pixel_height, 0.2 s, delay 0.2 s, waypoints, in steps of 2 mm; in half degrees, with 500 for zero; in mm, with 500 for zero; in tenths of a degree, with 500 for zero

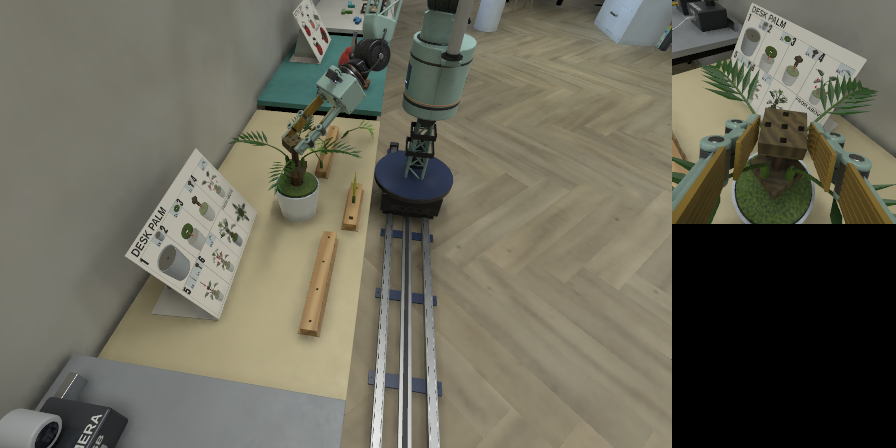R -110 575 896, -66 57 -49, -59 0 81, 61. Base. Camera 1583, 1 72 69, 100 -2 0

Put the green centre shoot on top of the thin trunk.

R302130514501500500500 B500500500
